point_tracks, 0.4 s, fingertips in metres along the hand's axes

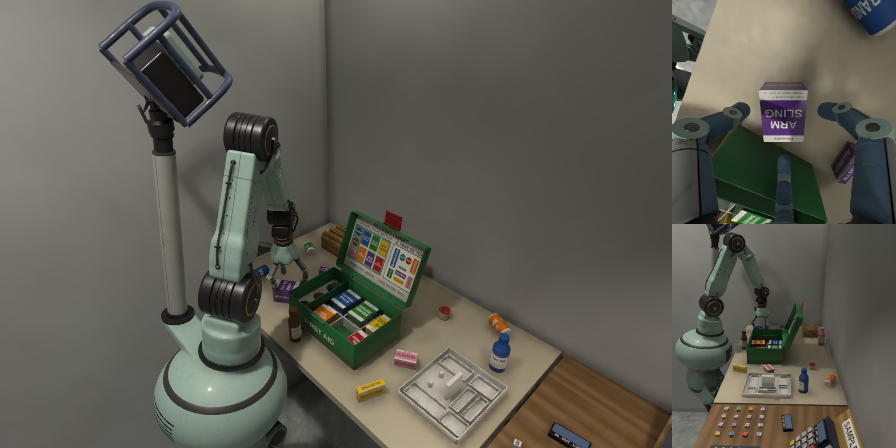R -160 183 1425, 1 86 51, 67 -39 64, 86, tips 0 -51 146, 44 25 146, -44 26 147. Base. Camera 962, -1 -86 -51
0: (283.5, 248.6, 1.364)
1: (273.8, 286.8, 1.392)
2: (297.8, 271.5, 1.459)
3 thumb: (0.000, -0.051, 0.146)
4 index: (0.044, 0.025, 0.146)
5 middle: (-0.044, 0.026, 0.147)
base: (0.000, 0.000, 0.000)

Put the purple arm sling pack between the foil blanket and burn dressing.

0: (283.9, 255.2, 1.378)
1: (275.3, 292.4, 1.407)
2: (297.0, 278.5, 1.469)
3 thumb: (0.000, -0.046, 0.146)
4 index: (0.038, 0.022, 0.146)
5 middle: (-0.038, 0.022, 0.147)
